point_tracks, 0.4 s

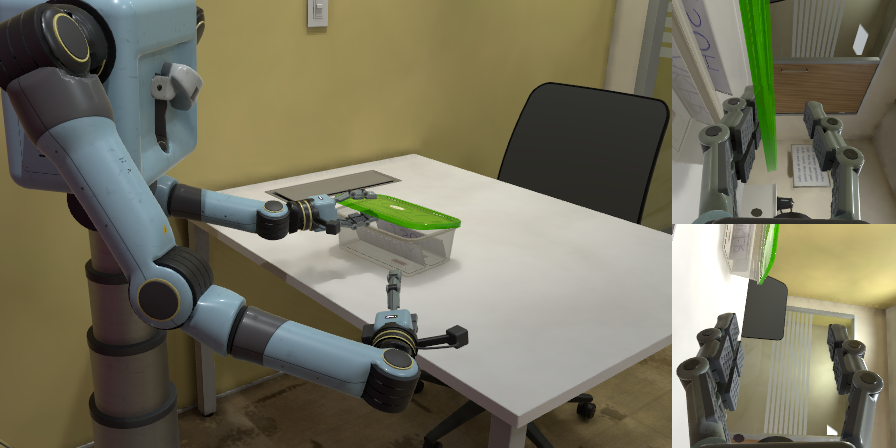R 103 119 1155, 14 -39 91, -19 -91 -36, 68. L 78 -41 1570, 92 -14 37, 1 -92 -39, 34. Camera 647, 2 -94 -35
0: (394.1, 335.6, 1.046)
1: (402.9, 319.7, 1.171)
2: (394.3, 272.2, 1.139)
10: (320.2, 212.0, 1.526)
11: (370.9, 193.0, 1.560)
12: (370.1, 215.8, 1.580)

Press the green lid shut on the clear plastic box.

10: (321.8, 201.1, 1.517)
11: (373.6, 195.6, 1.564)
12: (367.6, 218.7, 1.578)
